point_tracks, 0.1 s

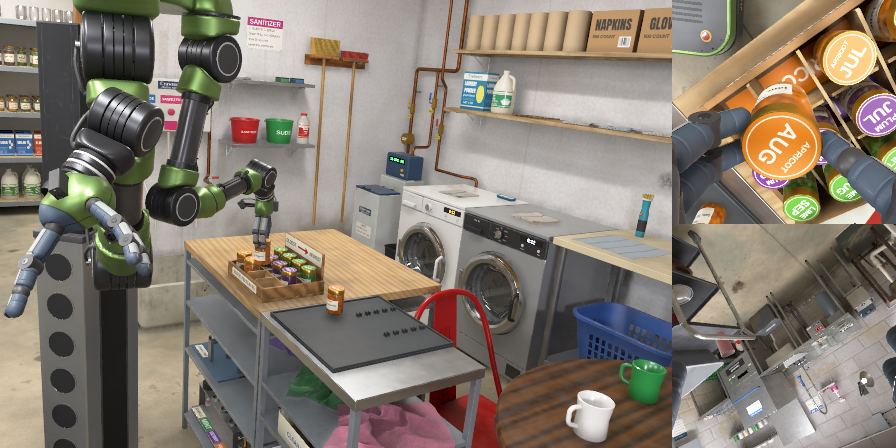R -284 63 644, 26 77 -59, 93 -35 -5, 126, tips 0 -75 146, 12 74 147, -12 74 147. L -230 55 1852, -8 97 22, 15 -21 97, 41, tips 0 29 145, 12 -29 146, -12 -29 147. Base. Camera 1549, 8 -96 -25
0: (76.5, 198.9, 0.714)
1: (15.7, 303.1, 0.648)
2: (137.2, 257.0, 0.640)
3: (0.000, -0.075, 0.146)
4: (0.012, 0.074, 0.147)
5: (-0.012, 0.074, 0.147)
10: (264.1, 203.2, 1.826)
11: (264.7, 238.1, 1.882)
12: (259.5, 242.7, 1.823)
13: (0.000, 0.029, 0.145)
14: (0.012, -0.029, 0.146)
15: (-0.012, -0.029, 0.147)
base: (0.000, 0.000, 0.000)

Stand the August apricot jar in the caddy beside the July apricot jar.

0: (76.3, 199.0, 0.714)
1: (15.5, 303.2, 0.647)
2: (137.0, 257.1, 0.640)
10: (263.4, 203.3, 1.828)
11: (263.2, 238.6, 1.878)
12: (259.4, 242.2, 1.833)
13: (0.000, 0.015, 0.141)
14: (0.012, -0.018, 0.145)
15: (-0.012, -0.016, 0.144)
